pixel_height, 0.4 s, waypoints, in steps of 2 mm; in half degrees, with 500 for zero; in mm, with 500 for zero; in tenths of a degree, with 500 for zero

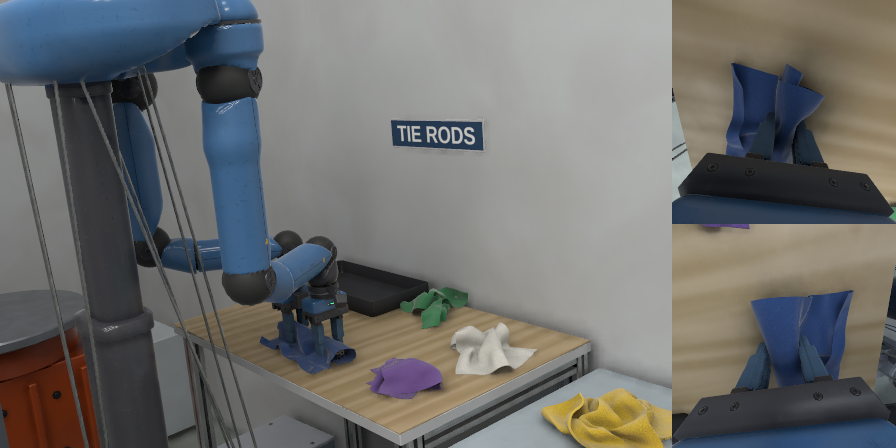R -77 659 1694, 1 100 0, -80 1 -60, 40. L -157 664 1806, 0 100 1, 80 0 60, 27. Base. Camera 1544, -2 22 98, 100 9 0

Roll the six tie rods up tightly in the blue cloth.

R329348439500500500494 L296334439500500501494 B500500500
